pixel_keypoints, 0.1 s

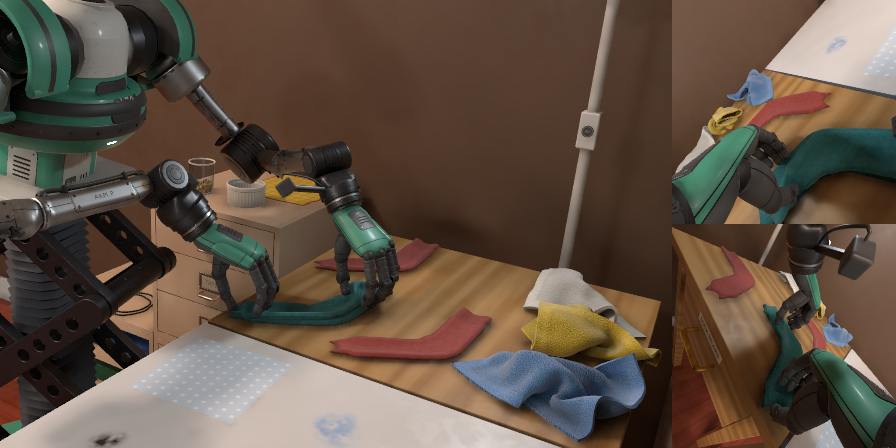R -139 120 1067, 2 94 33, 100 -3 3, 25, tips 15 27 124, 21 67 126, 4 67 125, -12 68 122, -28 70 109. L 33 112 1118, -6 94 33, -68 -28 68, 36, tips 14 -22 124, 21 -73 125, 4 -72 126, -13 -73 122, -27 -75 109. Base. Camera 670, 7 -94 -33

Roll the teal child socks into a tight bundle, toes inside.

R404505500392616500425614500t500498500i500502500m500502500r500502500l500502500 L525497500507592502533612498t501503500i500497500m500497500r500497500l500497500 B500500500
